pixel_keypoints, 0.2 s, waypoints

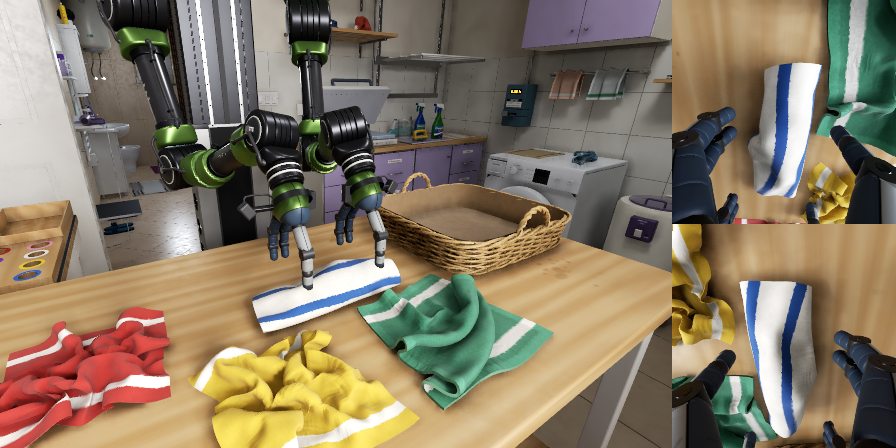R -79 74 627, -1 93 36, -50 -32 80, 108, tips 0 -63 146, 12 62 147, -12 62 147. L 49 47 690, 0 93 36, 51 31 -80, 104, tips 0 61 146, 12 -60 147, -12 -60 147. Base. Camera 1263, 0 -93 -36

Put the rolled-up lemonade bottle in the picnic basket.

R456465499475585495445539502t500500500i500500500m500500500 L525447502544554498507518505t500500500i500500500m500500500 B500500500
